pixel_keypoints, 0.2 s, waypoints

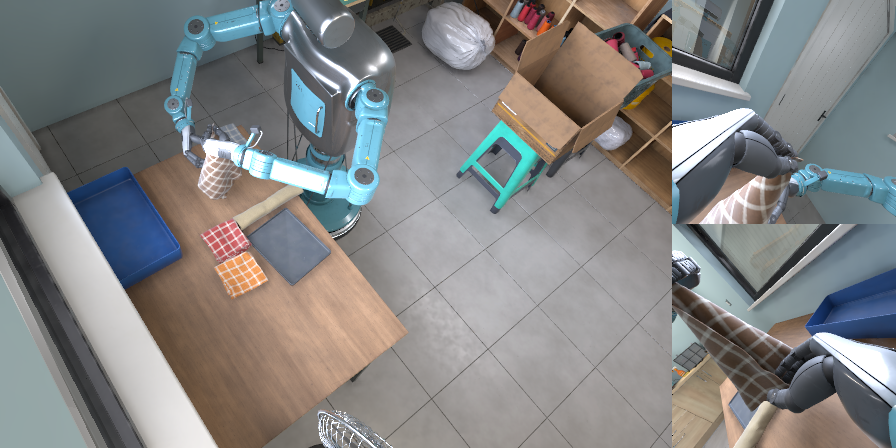R -417 -225 1604, 87 47 11, -41 84 -35, 22, tips 15 28 125, 21 65 125, 4 65 125. L -370 -280 1411, -36 -66 66, 93 -24 27, 0, tips 15 -38 126, 23 -49 125, 5 -50 126. Base. Camera 1505, 13 -48 -87

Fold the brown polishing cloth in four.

R345374500379395499374405501t500502500i500498500m500498500 L384392500379357500372359500t502475491i496516493m500507496 B501500500
